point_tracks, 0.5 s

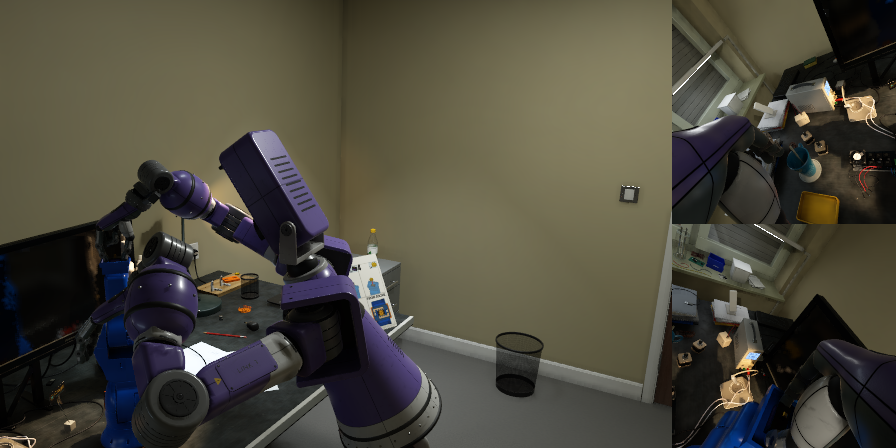R -549 81 1373, -3 97 23, -96 4 -28, 14, tips 15 27 124, 15 67 125, 6 45 63, -11 43 56. L -410 242 1047, -2 97 23, 100 0 7, 96, tips 15 12 123, 21 -106 124, 4 -106 125, -13 -107 122. Base. Camera 908, 1 -97 -23
0: (110.9, 208.2, 1.345)
1: (121.4, 255.1, 1.378)
2: (106.7, 255.9, 1.368)
3: (0.015, 0.027, 0.124)
4: (0.015, 0.067, 0.125)
5: (0.006, 0.045, 0.063)
6: (-0.011, 0.043, 0.056)
10: (113.5, 290.8, 1.019)
11: (149.7, 350.0, 1.051)
12: (87.0, 351.0, 1.044)
13: (0.015, 0.012, 0.123)
14: (0.021, -0.106, 0.124)
15: (0.004, -0.106, 0.125)
16: (-0.013, -0.107, 0.122)
base: (0.000, 0.000, 0.000)

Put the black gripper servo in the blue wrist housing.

0: (111.0, 208.8, 1.346)
1: (121.3, 255.6, 1.378)
2: (107.0, 256.4, 1.369)
3: (0.015, 0.026, 0.124)
10: (113.5, 290.6, 1.019)
11: (149.7, 349.9, 1.051)
12: (87.0, 350.9, 1.044)
